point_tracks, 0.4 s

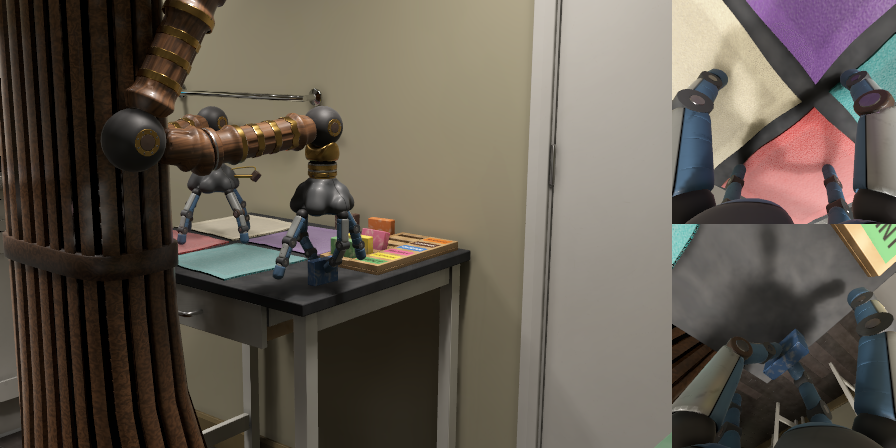R -29 81 1849, -1 98 19, 72 14 -68, 16, tips 0 -18 177, 118 0 176, 0 18 178, -121 0 175. L -314 19 2321, 0 98 20, 76 13 -64, 195, tips 0 110 179, 110 0 179, 0 -110 179, -110 0 179. Base. Camera 1327, 0 -98 -20
0: (321.3, 204.9, 1.826)
1: (314.9, 260.6, 1.861)
2: (327.3, 263.6, 1.837)
3: (0.000, -0.018, 0.177)
4: (0.118, 0.000, 0.176)
5: (0.000, 0.018, 0.178)
6: (-0.121, 0.000, 0.175)
10: (212.6, 184.6, 2.298)
11: (242.7, 236.0, 2.252)
12: (187.0, 224.9, 2.390)
13: (0.000, 0.110, 0.179)
14: (0.110, 0.000, 0.179)
15: (0.000, -0.110, 0.179)
16: (-0.110, 0.000, 0.179)
base: (0.000, 0.000, 0.000)

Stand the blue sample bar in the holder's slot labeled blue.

0: (321.0, 182.6, 1.817)
1: (317.1, 239.6, 1.847)
2: (324.6, 241.1, 1.833)
3: (0.000, -0.004, 0.169)
4: (0.115, 0.000, 0.177)
5: (0.000, -0.002, 0.165)
6: (-0.119, 0.000, 0.175)
10: (212.5, 184.6, 2.297)
11: (242.6, 236.0, 2.252)
12: (186.9, 224.9, 2.390)
